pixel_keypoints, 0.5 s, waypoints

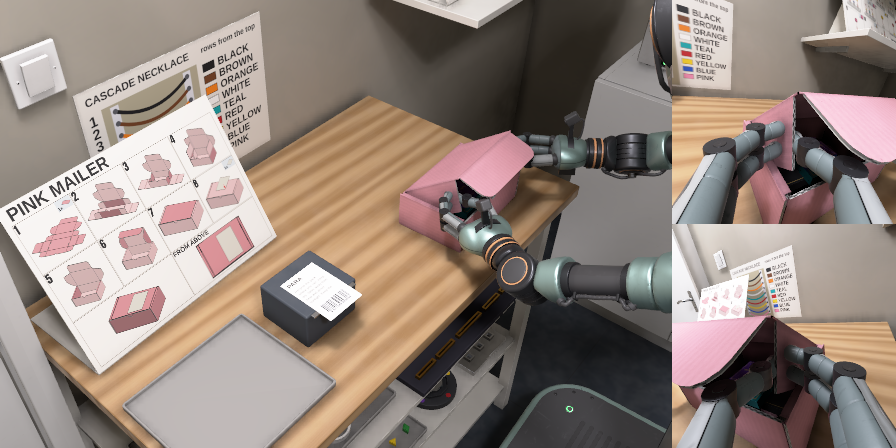R 340 -144 1417, -98 -4 18, 17 -54 82, 0, tips 0 -9 146, 12 8 145, -12 9 147. L 215 -41 1301, -36 -54 76, 92 -35 18, 1, tips 0 10 146, 12 -7 146, -12 -8 146. Base. Camera 927, -1 -76 -65

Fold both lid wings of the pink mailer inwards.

R733387498670394497669383502t500494499i500506500m500506500 L649516496623460499608466497t500506500i500494500m500494500 B500500500
